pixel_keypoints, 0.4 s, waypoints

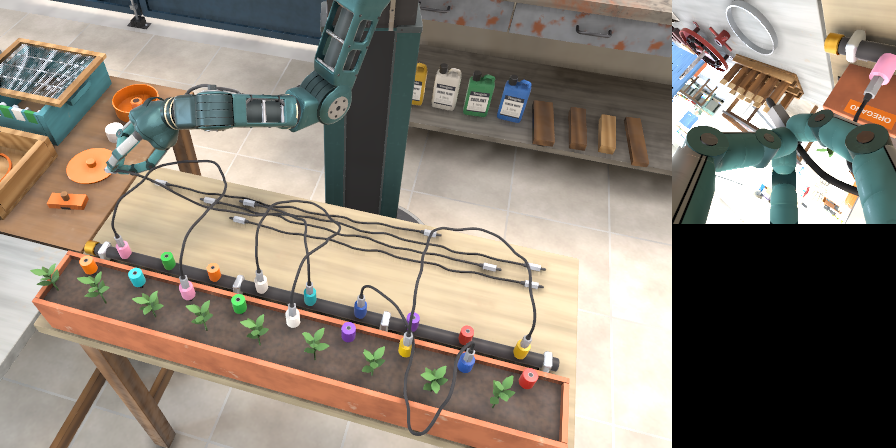R -423 -116 1098, -74 61 28, 49 78 -38, 0, tips 0 1 143, 10 6 151, -10 6 151. Base. Camera 982, 0 -63 -78

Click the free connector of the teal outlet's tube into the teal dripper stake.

R304369435275443455279467408t500522481i457475448m543475447 B500500500
